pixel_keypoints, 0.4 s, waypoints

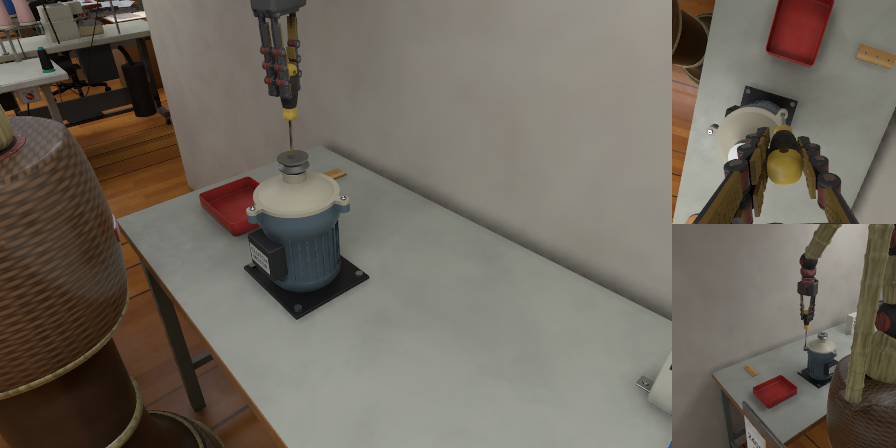R -89 -256 851, 4 84 55, 54 -48 69, 31. Base. Camera 623, -5 -83 -55

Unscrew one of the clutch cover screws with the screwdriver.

R441186505449295516449290494 B500500500
